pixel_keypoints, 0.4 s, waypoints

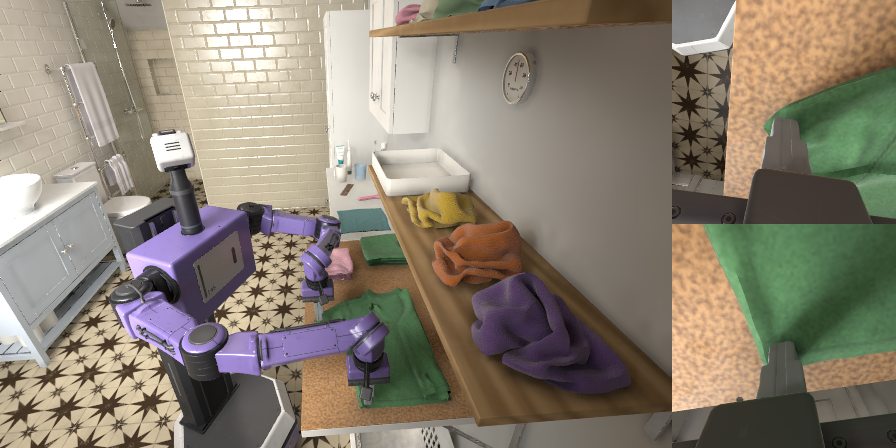R 76 418 833, 4 88 47, 100 -6 4, 0. L -52 287 1087, 3 88 47, 100 -6 4, 0. Base. Camera 1647, -3 -88 -47

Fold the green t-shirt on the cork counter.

R531703498526754498534753498 L481586499486632499480633499 B500500500
